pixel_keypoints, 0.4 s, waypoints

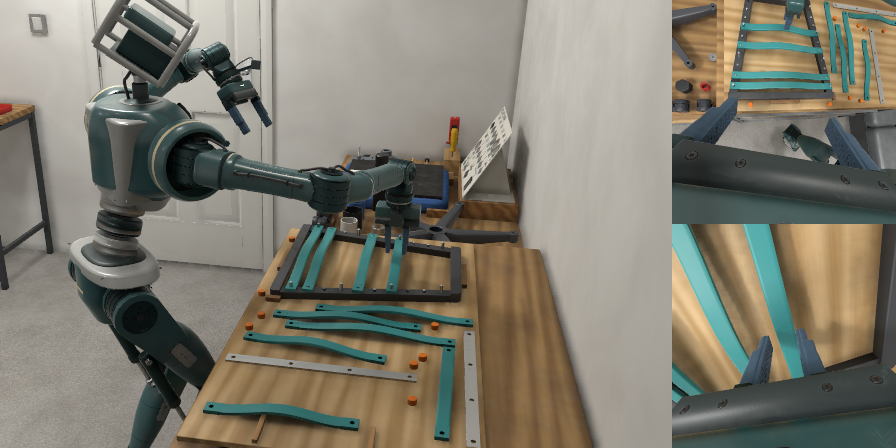R 156 63 1833, -2 93 38, 98 9 -16, 31. L -209 -259 1863, 51 86 5, -39 28 -88, 110. Base. Camera 1641, 3 -92 -38

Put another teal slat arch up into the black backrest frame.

R548487413536556419557563405 L397293500 B500500500
